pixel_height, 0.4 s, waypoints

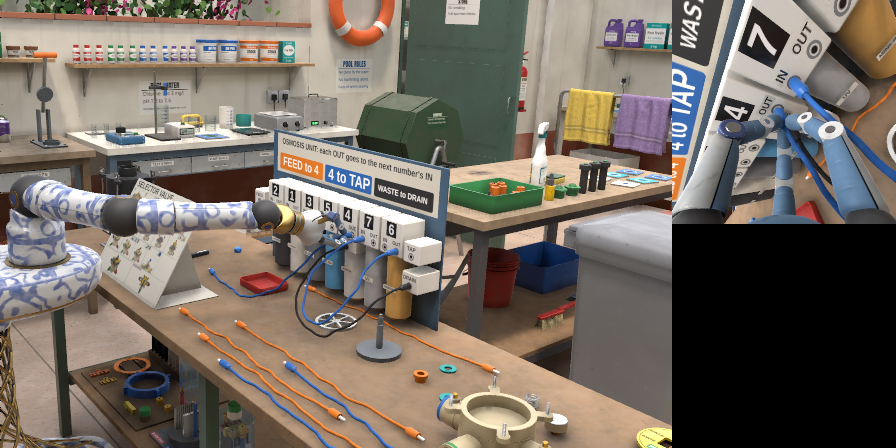R 32 532 1846, 74 35 57, -27 94 -21, 6, tips 0 -11 145, 8 6 146, -10 6 146. Base. Camera 741, 1 26 97, 100 -4 0

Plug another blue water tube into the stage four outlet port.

R344233210500500500494t500512493i483489488m519488488 B500500499
